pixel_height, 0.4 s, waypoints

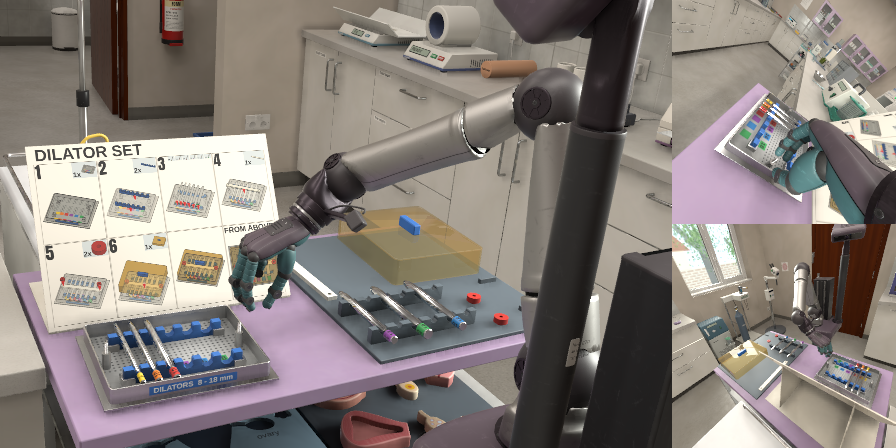R -71 591 1161, -13 99 -7, -88 -15 -45, 16, tips 15 31 125, 23 62 126, 7 62 126, -10 41 65, -21 40 58. Base. Camera 679, 3 36 93, 100 -8 0

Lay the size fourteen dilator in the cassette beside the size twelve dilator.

R355289084504497493501t500500500i500500500m500500500r500500500l500500501 B500500500
